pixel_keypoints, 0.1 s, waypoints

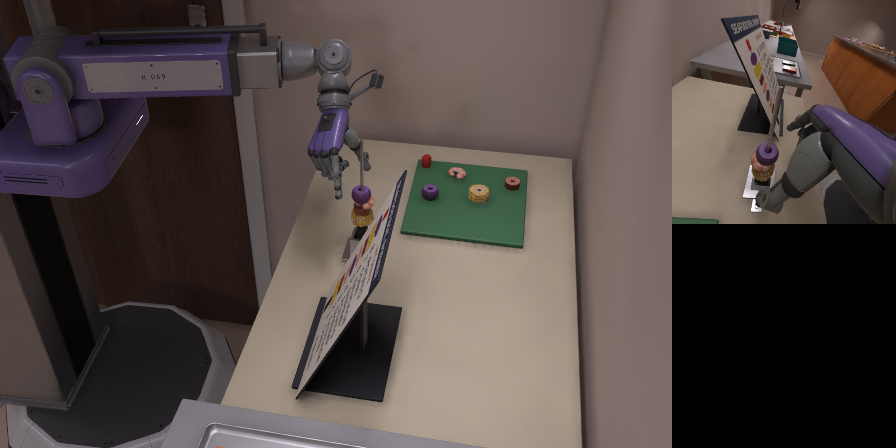R 30 -84 1475, 39 83 40, -49 55 -67, 62, tips 15 -8 122, 16 102 119, 6 36 87, -8 31 78, -18 33 70. Base. Camera 1030, -3 -78 -63

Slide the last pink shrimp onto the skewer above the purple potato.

R500336529531404526518429534t500514499i499488502m500500500r500500499l500500501 B500500500
